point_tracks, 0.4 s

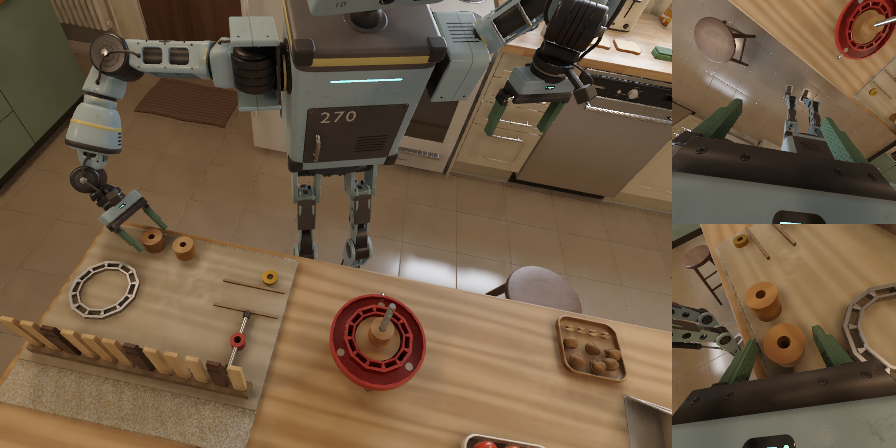R -505 34 1101, 61 72 33, -48 66 -57, 76. L 365 -197 814, -9 61 79, -98 10 -19, 110. Base. Camera 986, 9 -61 -79
0: (115.4, 203.0, 1.062)
1: (162.8, 223.7, 1.129)
2: (136.6, 247.8, 1.073)
10: (546.0, 72.0, 0.719)
11: (486.9, 127.5, 0.802)
12: (544.3, 123.8, 0.827)
base: (0.000, 0.000, 0.000)

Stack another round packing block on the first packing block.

0: (117.0, 205.0, 1.068)
1: (163.8, 225.6, 1.136)
2: (137.8, 249.6, 1.081)
10: (546.1, 71.9, 0.719)
11: (487.0, 127.4, 0.802)
12: (544.4, 123.7, 0.827)
